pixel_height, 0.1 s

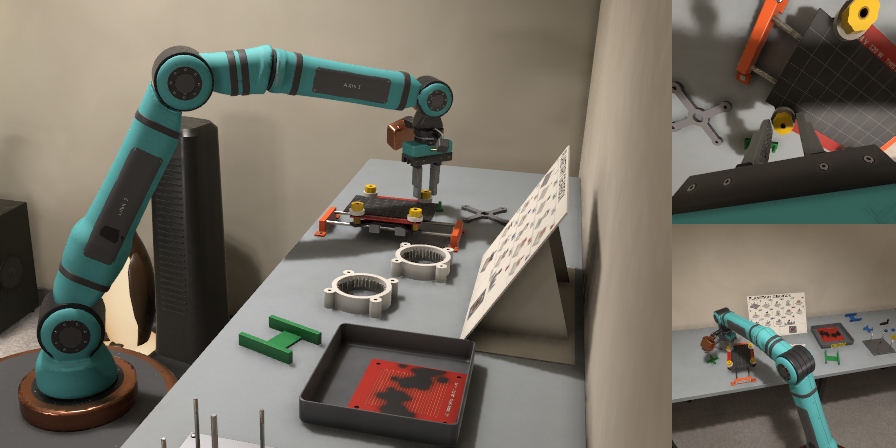R 219 598 1816, 0 100 0, -87 0 -49, 34. Base. Camera 687, 1 35 94, 100 -2 0

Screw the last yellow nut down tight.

R424190089500500500466 B500500500
